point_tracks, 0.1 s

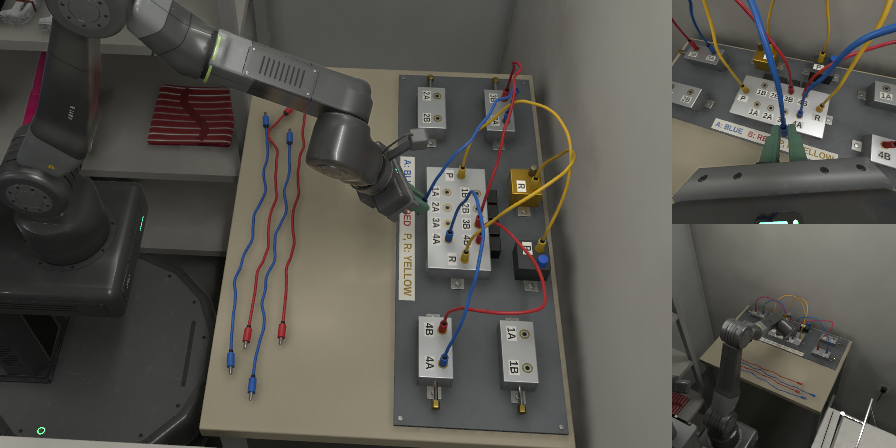R 130 -34 1283, 57 31 76, 30 78 -55, 11. Base. Camera 1948, 0 -57 -82
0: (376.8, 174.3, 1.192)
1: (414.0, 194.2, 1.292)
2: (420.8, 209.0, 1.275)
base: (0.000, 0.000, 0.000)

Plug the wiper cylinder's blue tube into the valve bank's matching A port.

0: (383.5, 180.3, 1.213)
1: (429.5, 197.2, 1.301)
2: (433.7, 207.2, 1.290)
